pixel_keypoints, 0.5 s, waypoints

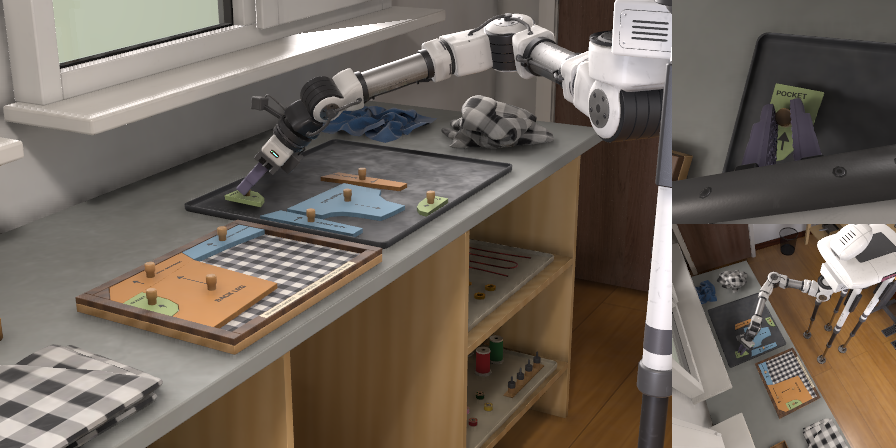R -167 -72 2080, -64 67 37, 19 -34 92, 14. Base. Camera 670, -3 -94 -33

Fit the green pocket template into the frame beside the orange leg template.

R445353463402426467404421461
